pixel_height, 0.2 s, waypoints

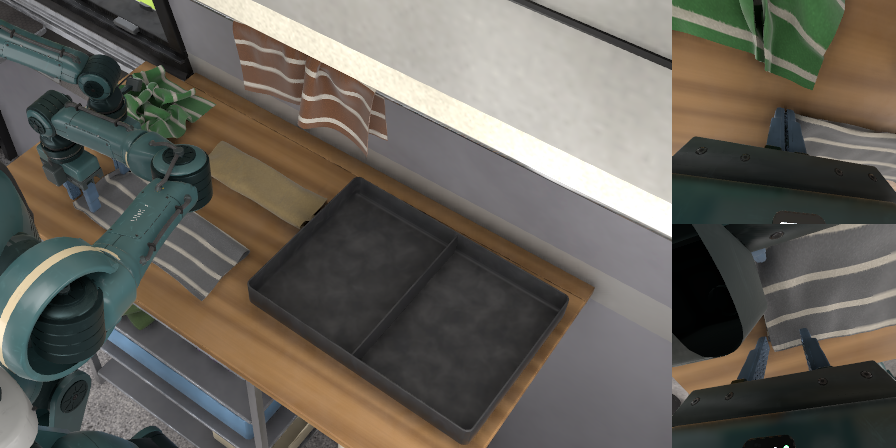R -456 1269 1093, 6 100 -2, 79 -6 -61, 44. L -400 1274 1178, 2 100 -7, 80 -5 -60, 2. Base. Camera 1290, 0 78 63, 100 0 0

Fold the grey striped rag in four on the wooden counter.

R083195022 L121164017500500500499 B500500500
